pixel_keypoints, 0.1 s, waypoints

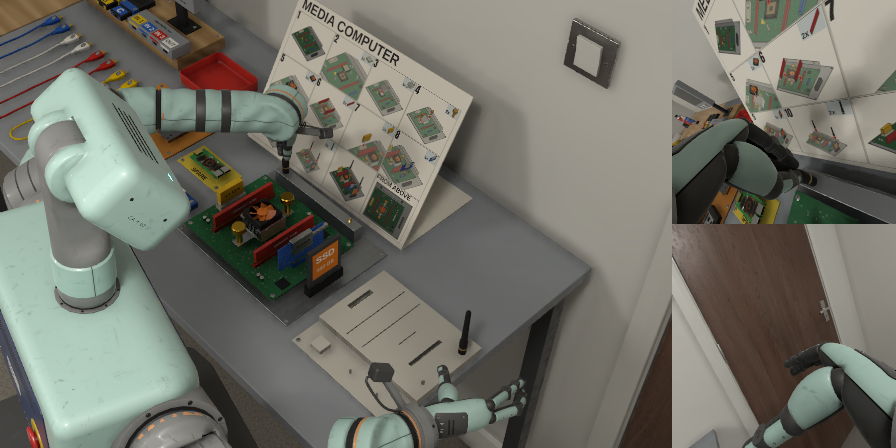R 183 197 1270, 34 -39 86, 94 16 -30, 81, tips 13 -10 103, 18 89 104, 3 90 105. L -91 -130 1822, -1 69 72, 11 72 -69, 1, tips 14 -32 104, 18 -46 106, 3 -46 105. Base. Camera 1306, 1 -69 -72

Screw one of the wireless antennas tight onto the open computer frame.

R620810500604718500682742500 L447316500446396501451389498t501491497i499509496m500504498 B500500500
